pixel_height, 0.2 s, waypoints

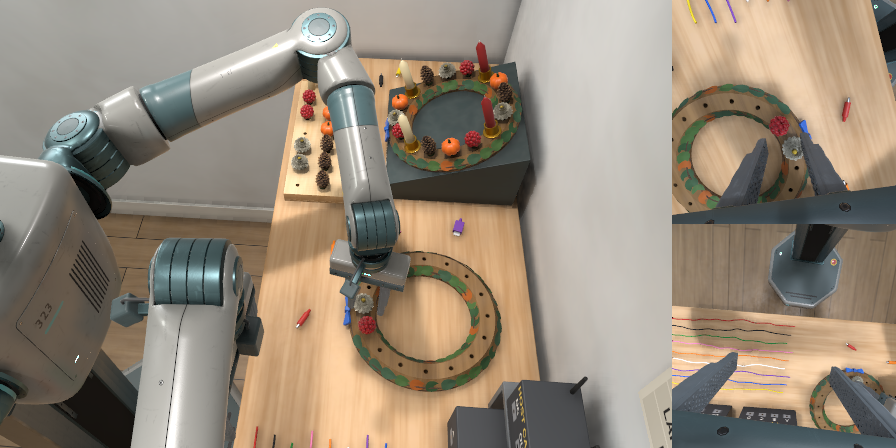R -129 714 259, 0 100 0, 14 0 99, 128. L 52 978 498, 0 100 0, -96 0 28, 46. Base. Camera 1091, 0 82 57, 100 1 0

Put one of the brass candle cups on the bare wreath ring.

R237377378 L359268140500507500500 B500500500
